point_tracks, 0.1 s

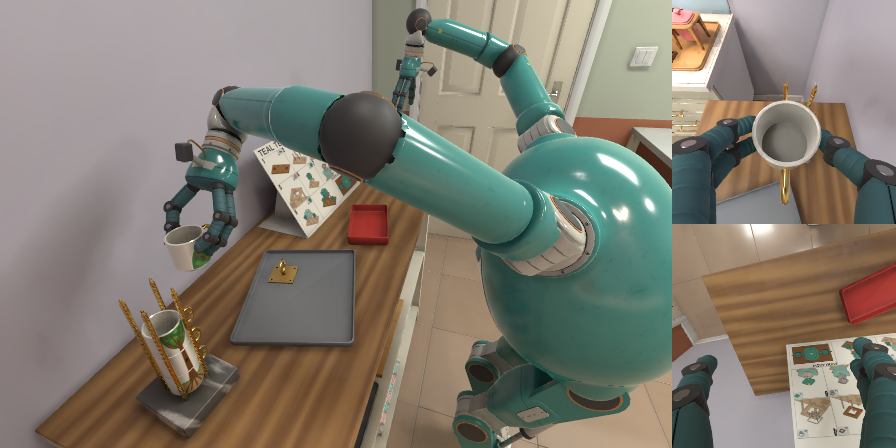R 223 -391 1104, -7 81 58, -50 48 -72, 126, tips 0 -75 146, 12 74 147, -12 74 147. L -227 26 523, -24 95 -21, -92 -15 36, 52, tips 0 37 146, 12 -32 147, -12 -32 147. Base. Camera 574, -5 -85 -53
0: (410.0, 64.9, 1.034)
1: (410.2, 99.6, 1.157)
2: (394.6, 109.6, 1.052)
3: (0.000, -0.075, 0.146)
4: (0.012, 0.074, 0.147)
5: (-0.012, 0.074, 0.147)
10: (213.3, 169.0, 0.547)
11: (171.9, 235.6, 0.535)
12: (207.3, 243.5, 0.510)
13: (0.000, 0.037, 0.146)
14: (0.012, -0.032, 0.147)
15: (-0.012, -0.032, 0.147)
base: (0.000, 0.000, 0.000)

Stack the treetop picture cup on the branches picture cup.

0: (409.9, 64.9, 1.034)
1: (410.1, 99.7, 1.157)
2: (394.5, 109.7, 1.052)
10: (187.8, 172.9, 0.509)
11: (143.7, 244.0, 0.497)
12: (170.6, 252.6, 0.474)
13: (0.000, 0.028, 0.144)
14: (0.012, -0.024, 0.146)
15: (-0.012, -0.024, 0.145)
